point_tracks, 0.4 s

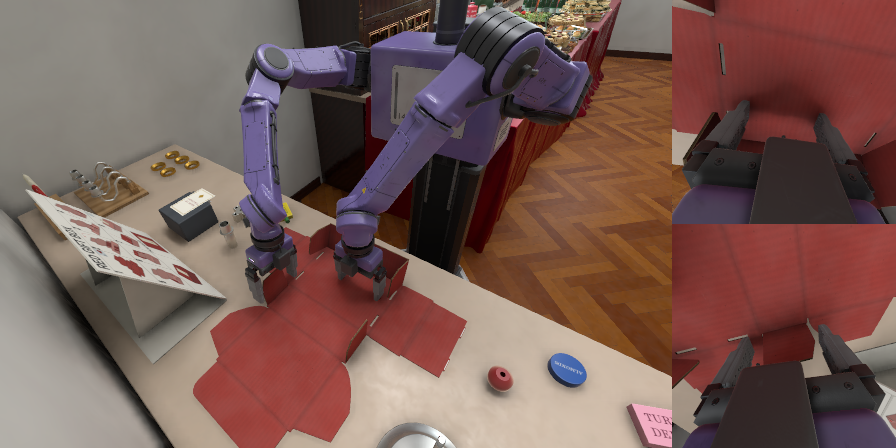R -142 139 724, 0 81 59, -63 46 -63, 94. L 57 141 733, 8 74 67, -78 -37 51, 94. Base. Camera 1393, -9 -74 -67
0: (268.3, 242.7, 0.653)
1: (291.9, 268.8, 0.760)
2: (255.6, 296.7, 0.688)
10: (357.3, 247.3, 0.653)
11: (340.2, 271.3, 0.762)
12: (379.4, 293.5, 0.704)
base: (0.000, 0.000, 0.000)

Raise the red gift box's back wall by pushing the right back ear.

0: (270.2, 231.6, 0.645)
1: (295.9, 256.3, 0.754)
2: (260.7, 285.7, 0.687)
10: (357.7, 250.1, 0.659)
11: (340.9, 273.2, 0.769)
12: (379.6, 295.5, 0.711)
